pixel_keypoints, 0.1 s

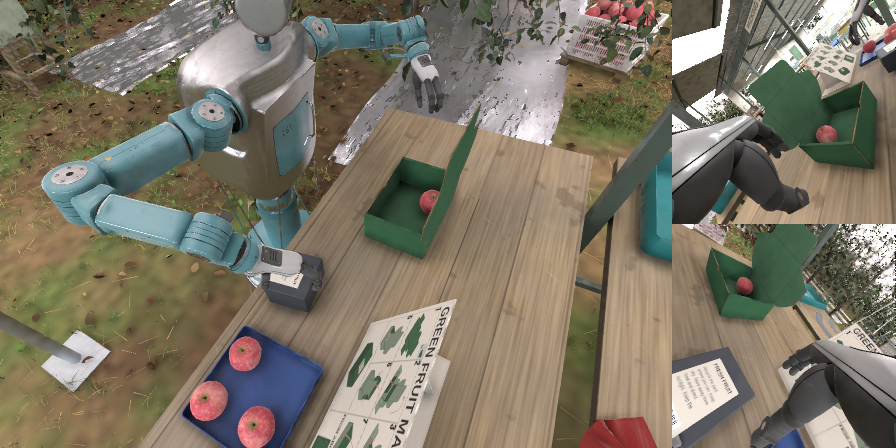R -97 125 741, 7 62 78, 100 -7 -3, 92, tips 15 -7 125, 21 100 125, 4 100 126. L 268 -350 1038, 17 83 53, -30 -47 83, 59, tips 15 -10 124, 22 -84 125, 4 -84 125. Base. Camera 810, -6 -62 -78

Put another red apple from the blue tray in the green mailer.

R421571481407616485463613483t500500500i500500500m500500500 L587258500581319503597327496t500500500i500500500m500500500 B500500500
